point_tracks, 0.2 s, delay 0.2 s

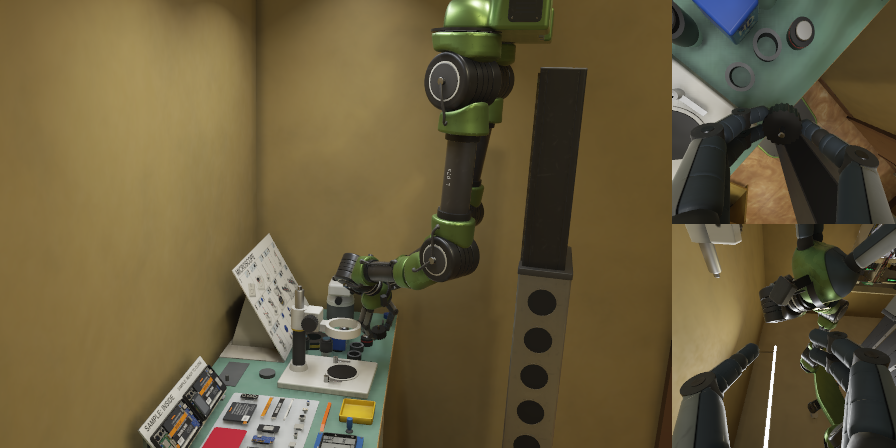R 83 124 1844, -13 -12 -98, 96 22 -15, 55, tips 0 -37 146, 12 36 147, -12 36 146. L 123 300 1805, 9 89 45, 86 -30 42, 33, tips 0 25 144, 12 -25 146, -12 -25 147. Base. Camera 1591, 3 -97 -23
0: (366.9, 268.2, 1.962)
1: (351.0, 263.0, 1.849)
2: (376.2, 268.9, 1.838)
3: (0.000, -0.037, 0.146)
4: (0.012, 0.036, 0.147)
5: (-0.012, 0.036, 0.146)
10: (375.6, 293.2, 1.751)
11: (386.1, 325.3, 1.816)
12: (370.6, 332.3, 1.794)
13: (0.000, 0.025, 0.144)
14: (0.012, -0.025, 0.146)
15: (-0.012, -0.025, 0.147)
base: (0.000, 0.000, 0.000)

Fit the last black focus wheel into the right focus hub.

0: (366.8, 268.0, 1.960)
1: (350.9, 263.0, 1.848)
2: (376.3, 268.9, 1.836)
3: (0.000, -0.036, 0.146)
10: (361.6, 271.7, 1.671)
11: (371.9, 280.9, 1.783)
12: (365.6, 292.7, 1.772)
13: (0.000, 0.005, 0.137)
14: (0.012, -0.009, 0.142)
15: (-0.012, -0.007, 0.141)
